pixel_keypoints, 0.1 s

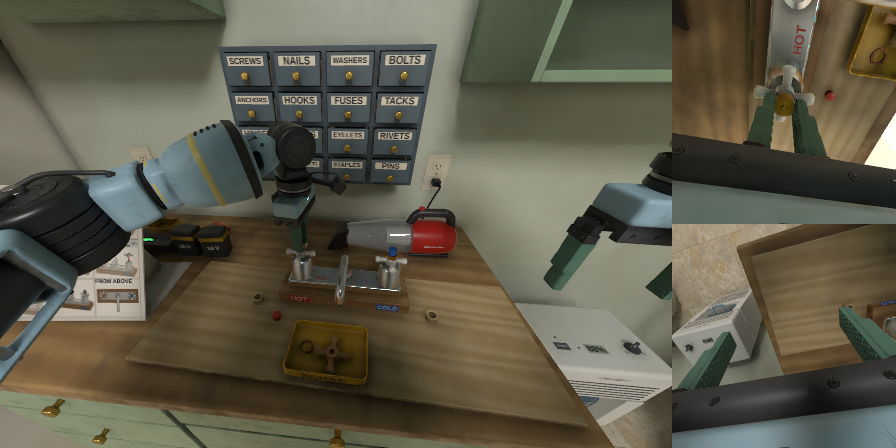R 340 73 279, 0 85 53, -99 -7 10, 110. L -80 38 498, -1 84 54, -21 53 -82, 20. Base. Head 7 32. Camera 455, 0 -84 -54

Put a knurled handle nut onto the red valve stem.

R849454500829593500713578500 L458454507461531523464523490 B500500500
